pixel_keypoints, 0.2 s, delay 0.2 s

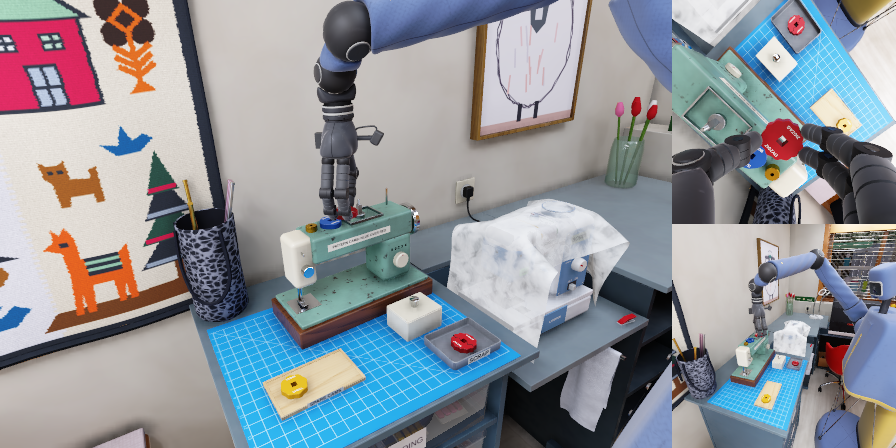R 17 -38 860, 7 92 39, -29 39 -87, 45, tips 0 -38 176, 15 29 178, -15 29 178. Camera 1447, -7 -91 -40

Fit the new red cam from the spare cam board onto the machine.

R516369588521443576516453595t500512497i500492498m500493498
